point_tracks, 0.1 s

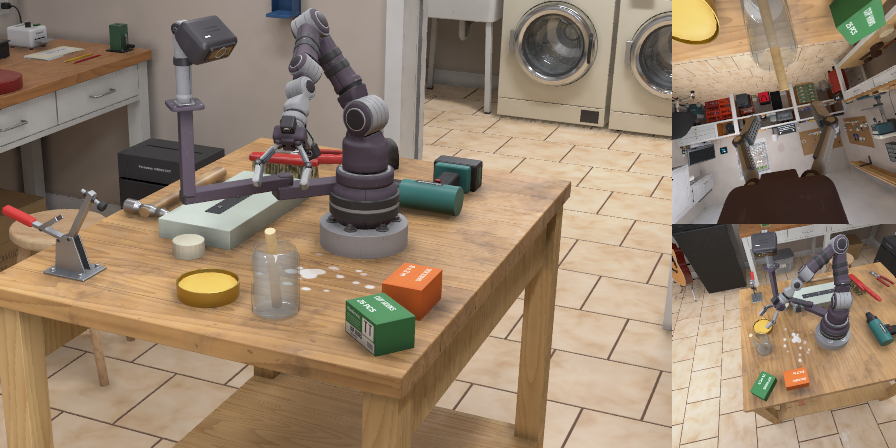R -90 -71 1833, -15 84 -52, 98 7 -17, 66. Camera 1629, 1 -94 -35
0: (292.5, 121.5, 1.895)
1: (254.2, 178.1, 1.840)
2: (305.4, 181.6, 1.825)

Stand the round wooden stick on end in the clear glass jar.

0: (295.7, 97.3, 1.897)
1: (249.8, 152.8, 1.846)
2: (316.4, 157.4, 1.826)
